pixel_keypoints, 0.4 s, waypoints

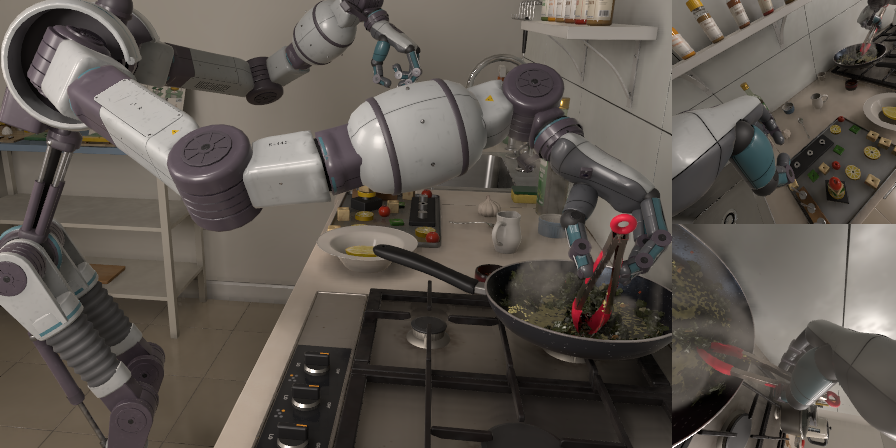R 336 52 786, -21 90 -38, 95 9 -30, 23, tips 20 32 153, 29 76 153, 7 75 152. L 146 -336 1588, -7 98 17, -90 -14 42, 7, tips 24 -38 133, 26 -78 135, 9 -54 93. Base. Camera 480, 0 -95 -32

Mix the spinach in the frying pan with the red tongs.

R791413539774539555797542562t504535488i500483494m500487494 L562224500551298501565298499t500500500i500501500m500500500 B501500500
